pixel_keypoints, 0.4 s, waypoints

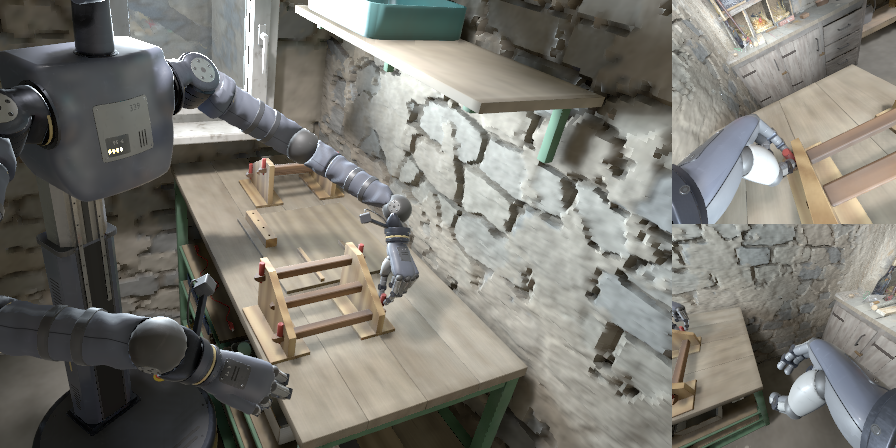R -121 258 861, 4 45 89, 96 22 -16, 36, tips 15 21 124, 24 73 125, 7 72 125, -10 40 66, -21 39 60. L 121 181 1320, -34 86 37, -45 -50 74, 1, tips 16 -36 124, 16 -60 125, 6 -44 66, -10 -42 59, -21 -40 53. Base. Camera 907, 12 -85 -51

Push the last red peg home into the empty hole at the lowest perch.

R411712500408727501442742500t500499500i500501500m500500500r500500499l500500500 L563554503544611503547616507t501495498i501506498m500500500r500501501l500500500 B500500500
